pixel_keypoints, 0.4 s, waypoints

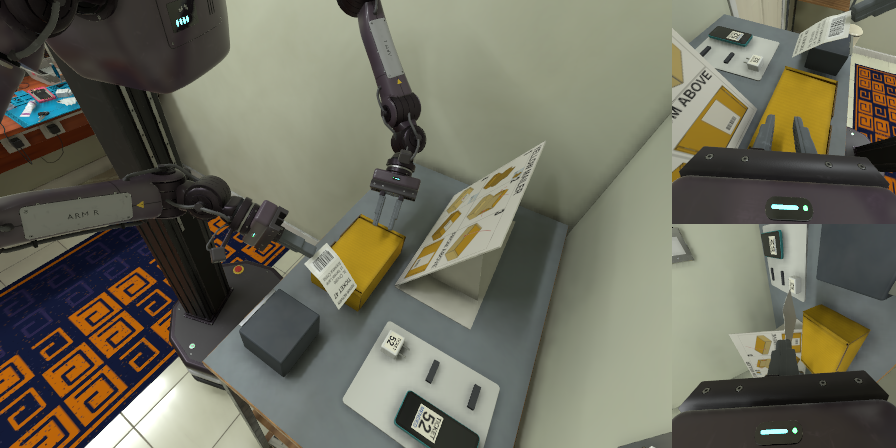R -53 51 636, 85 47 24, -44 39 81, 0. L 114 -2 783, -29 96 -4, -94 -28 20, 26. Base. Camera 682, 5 -69 -72

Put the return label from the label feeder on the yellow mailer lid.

R471442624518485636511490639 L560427500 B500500500
